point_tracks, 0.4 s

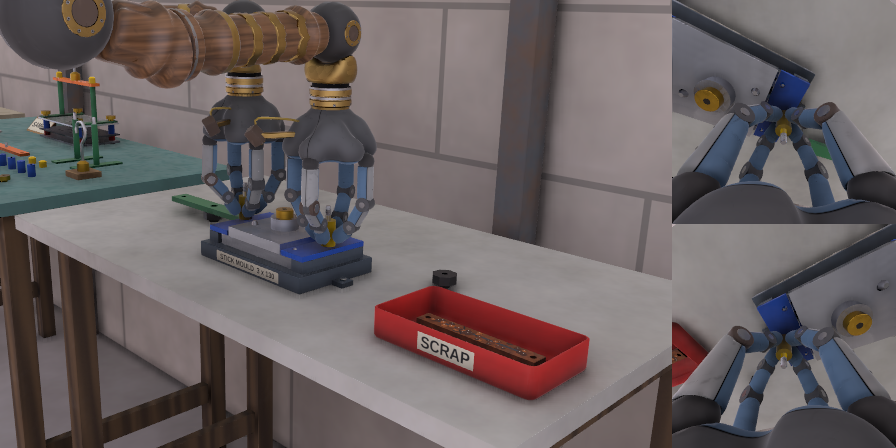R -11 9 1143, -2 96 27, 44 -23 87, 14, tips 0 -17 177, 17 0 178, 0 17 178, -17 0 178. L -149 -32 1278, -2 96 27, -91 9 -40, 14, tips 0 16 177, 17 0 178, 0 -17 177, -16 0 177. Camera 392, 2 -96 -27
0: (328.6, 148.3, 1.111)
1: (322.0, 231.9, 1.128)
2: (332.4, 226.4, 1.158)
3: (0.000, -0.017, 0.177)
4: (0.017, 0.000, 0.178)
5: (0.000, 0.017, 0.178)
6: (-0.017, 0.000, 0.178)
10: (243.7, 130.7, 1.245)
11: (234.2, 204.2, 1.271)
12: (254.0, 202.6, 1.285)
13: (0.000, 0.016, 0.177)
14: (0.017, 0.000, 0.178)
15: (0.000, -0.017, 0.177)
16: (-0.016, 0.000, 0.177)

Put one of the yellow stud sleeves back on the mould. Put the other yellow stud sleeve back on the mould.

0: (328.4, 150.5, 1.112)
1: (321.5, 234.3, 1.128)
2: (332.9, 228.2, 1.160)
3: (0.000, -0.019, 0.177)
4: (0.018, 0.000, 0.178)
5: (0.000, 0.018, 0.178)
6: (-0.018, 0.000, 0.178)
10: (243.7, 132.7, 1.246)
11: (233.6, 206.3, 1.270)
12: (255.3, 204.4, 1.285)
13: (0.000, 0.019, 0.178)
14: (0.019, 0.000, 0.178)
15: (0.000, -0.018, 0.178)
16: (-0.017, 0.000, 0.177)
